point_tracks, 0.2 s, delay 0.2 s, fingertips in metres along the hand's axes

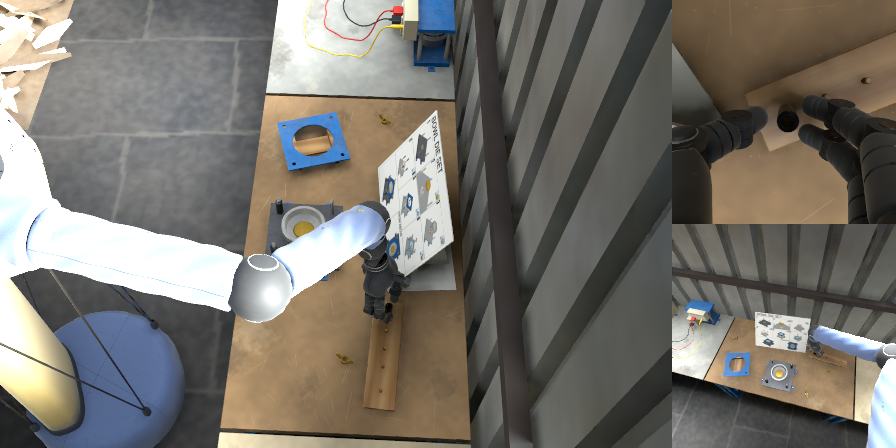R 139 212 1936, 21 63 75, -54 71 -45, 30, tips 0 -27 176, 15 26 178, -15 26 178. Base. Camera 1811, -1 -54 -84
0: (380.3, 277.6, 1.846)
1: (392.7, 296.7, 1.947)
2: (383.0, 311.2, 1.925)
3 thumb: (0.000, -0.027, 0.176)
4 index: (0.015, 0.026, 0.178)
5 middle: (-0.015, 0.026, 0.178)
base: (0.000, 0.000, 0.000)

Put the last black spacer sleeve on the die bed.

0: (380.4, 277.7, 1.847)
1: (392.1, 297.8, 1.946)
2: (384.0, 310.1, 1.927)
3 thumb: (0.000, -0.023, 0.176)
4 index: (0.015, 0.022, 0.178)
5 middle: (-0.015, 0.022, 0.178)
